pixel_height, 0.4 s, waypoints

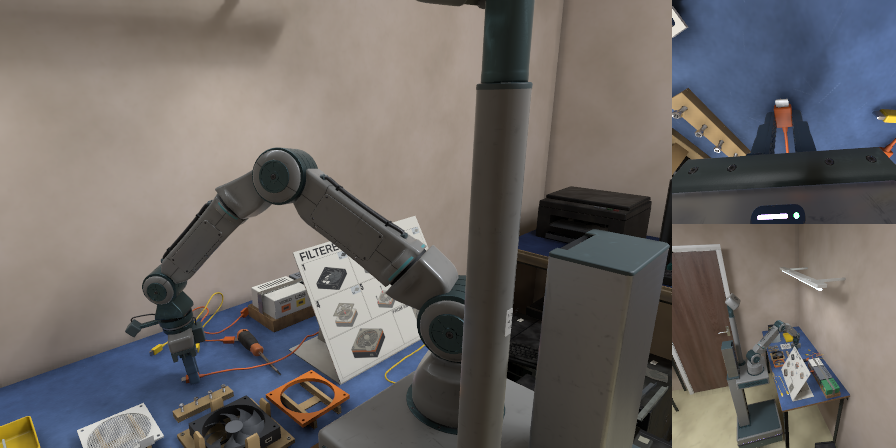R -329 593 878, 14 99 4, -31 1 95, 19. Base. Camera 612, -1 28 96, 100 3 0

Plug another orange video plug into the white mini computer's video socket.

R191327128500528500481 B500500500
